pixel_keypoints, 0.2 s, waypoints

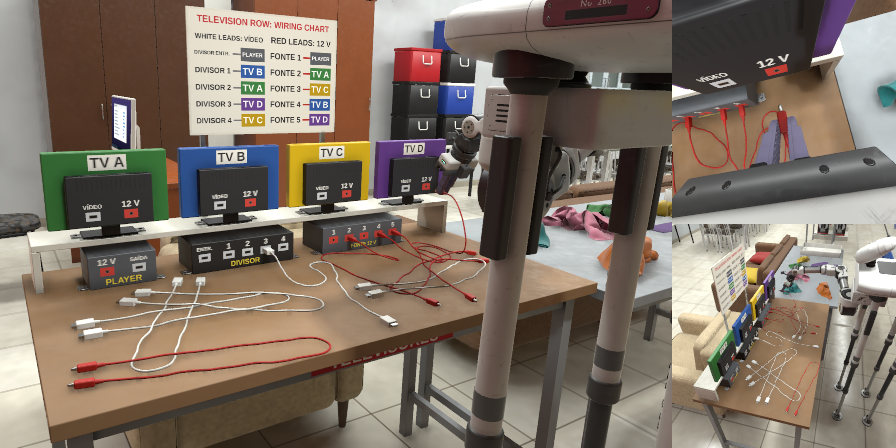R 316 -101 1626, -29 72 62, 85 -10 52, 12. Base. Camera 467, 3 -97 -25

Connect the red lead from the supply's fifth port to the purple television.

R618399510598448512603447508 B500500500
